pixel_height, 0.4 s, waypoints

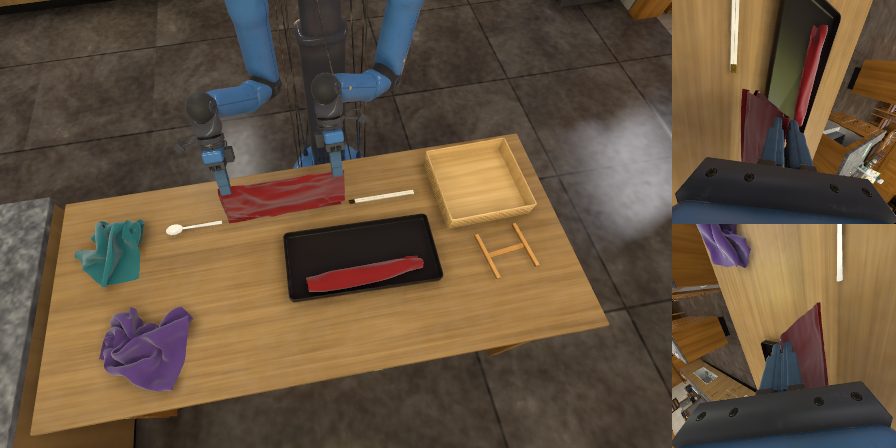R -322 901 551, 11 82 -56, -16 57 80, 2. L -15 902 609, 11 82 -56, 15 -57 -81, 9. Base. Camera 1121, -2 90 44, 100 2 0

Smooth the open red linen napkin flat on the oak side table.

R225198210502501501502 L336179210502500501499 B500500500
